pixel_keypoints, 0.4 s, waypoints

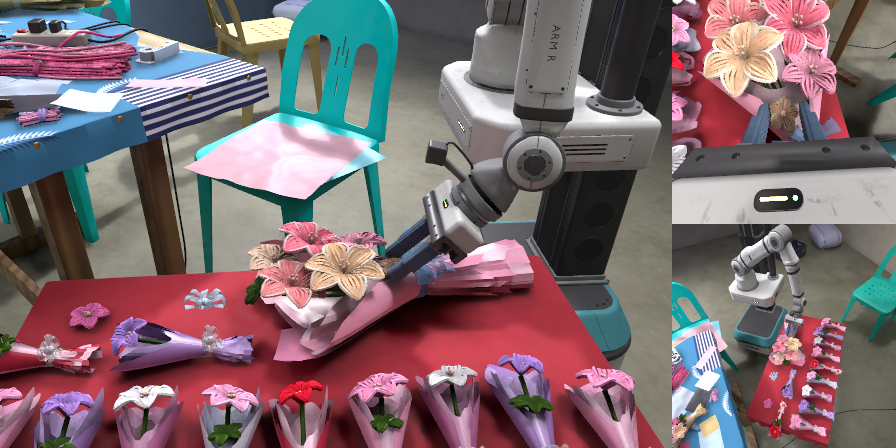R 84 51 779, -70 59 40, 2 -55 84, 38. Camera 547, 0 -84 -54

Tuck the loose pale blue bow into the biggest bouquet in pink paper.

R628476500562579491558531508
